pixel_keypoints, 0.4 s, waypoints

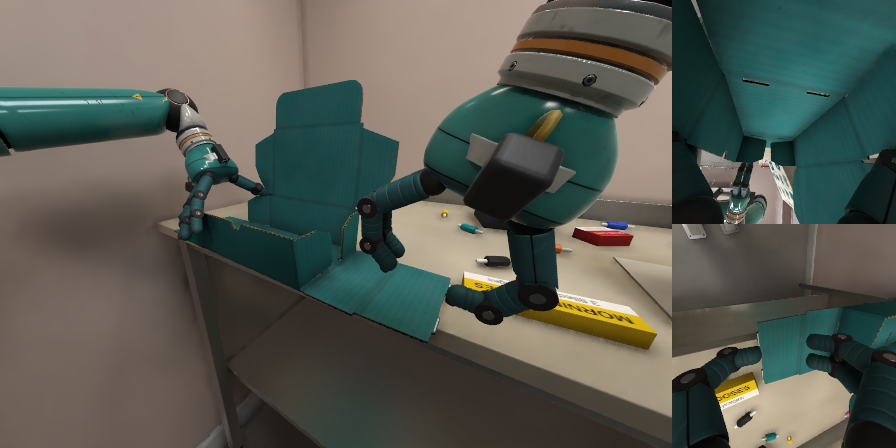R 72 50 198, -26 78 57, -80 -50 33, 44, tips 0 -31 129, 12 30 130, -12 30 131. L -163 -8 409, 55 84 1, 41 -27 87, 126, tips 0 102 125, 12 -102 129, -12 -97 132. Base. Head 22 19. Camera 162, 0 -95 -32

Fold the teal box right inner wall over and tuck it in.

R659488574604675555546613543t500499500i500500500m500500500 L375416506436485502374515500t500496503i500504503m500500500 B500500500 E499500
